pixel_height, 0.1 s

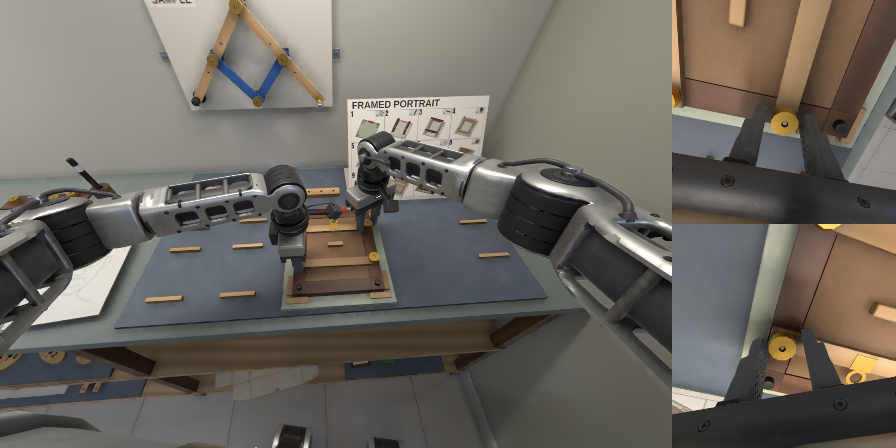R 80 465 425, 0 100 0, -84 0 -55, 34. L -84 465 309, 0 100 0, 6 0 -100, 34. Base. Head 6 48. Camera 526, 0 74 67, 100 0 0

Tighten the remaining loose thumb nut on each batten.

R366221061500443500500 L298259060501441500500 B500500500 E501500
